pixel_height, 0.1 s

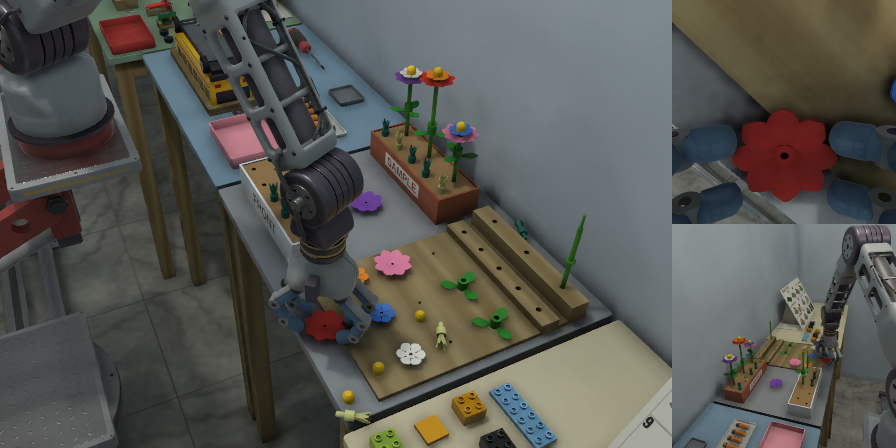R -17 723 638, 0 100 1, 95 0 -31, 47, tips 18 -32 131, 18 32 131, -18 32 131, -18 -32 131. Base. Camera 734, 0 64 77, 100 0 0

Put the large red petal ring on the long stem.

R323327008500500500499t500500501i500500500m500499500r500500500
